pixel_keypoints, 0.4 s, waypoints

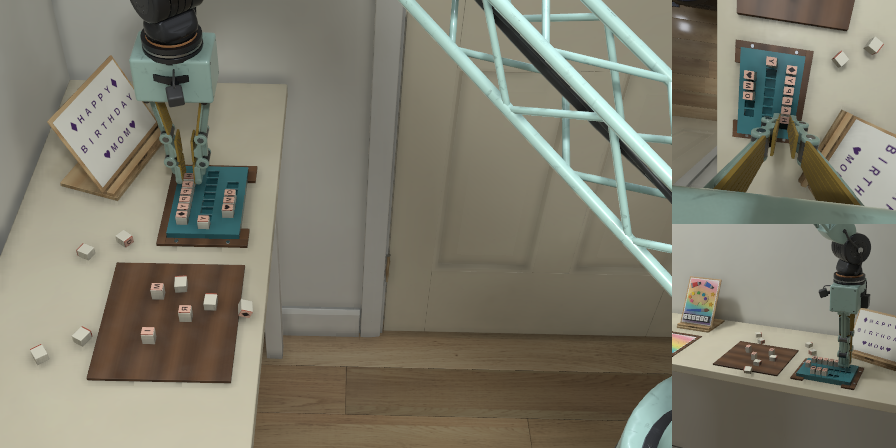R -245 -94 1505, -1 71 70, -100 -3 1, 17. Base. Camera 1035, 1 -71 -70

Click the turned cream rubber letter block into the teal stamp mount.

R346340507362425507345424507 B500500500
